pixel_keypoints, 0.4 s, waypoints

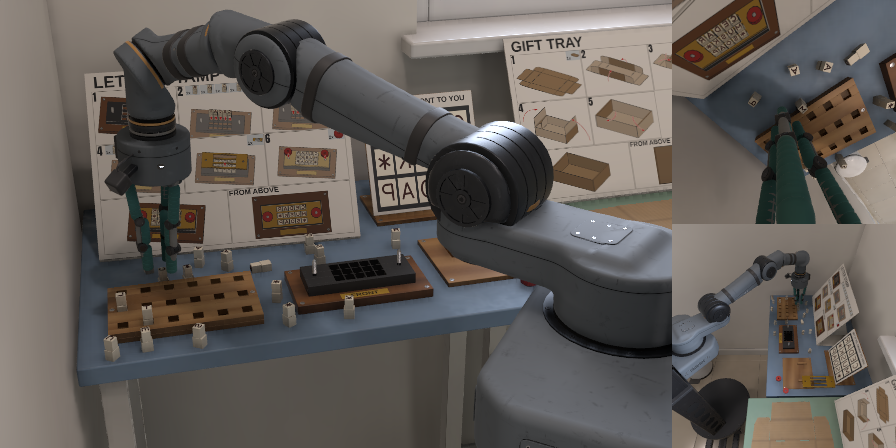R -256 52 1336, -2 89 45, 94 -13 31, 26. Base. Camera 658, -2 -90 -43

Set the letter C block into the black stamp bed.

R321449503311562503342555503 B500500500
